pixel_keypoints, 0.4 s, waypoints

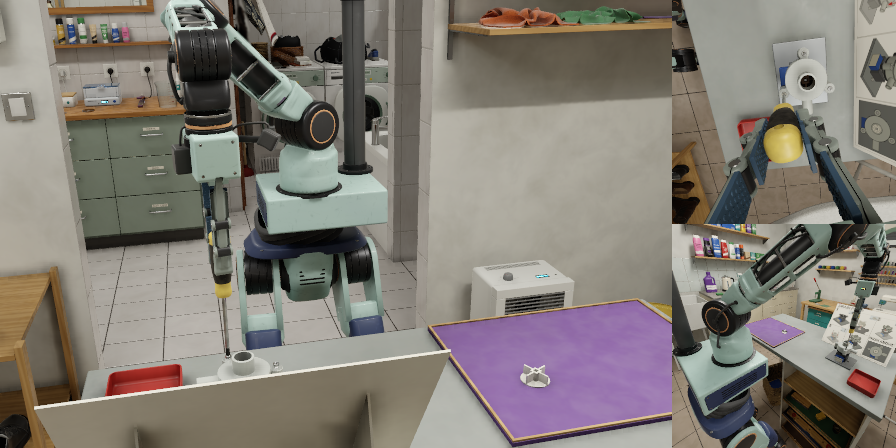R -168 44 961, 2 94 34, 36 31 -88, 31. Base. Camera 636, -2 -94 -34

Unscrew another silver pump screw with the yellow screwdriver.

R377425501380542485386548515 B500500500
